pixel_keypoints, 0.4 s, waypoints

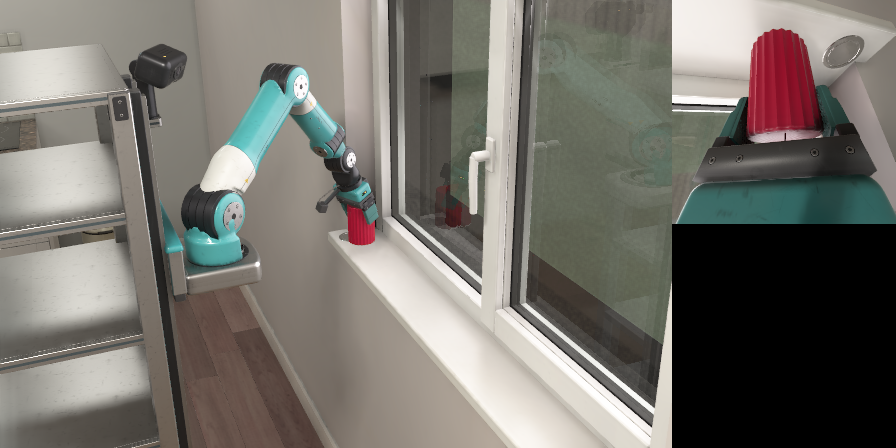R 70 -29 2229, 32 75 58, -67 -26 70, 72. Camera 951, -4 -92 -38

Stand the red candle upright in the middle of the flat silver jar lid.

R501420536525474538504464533
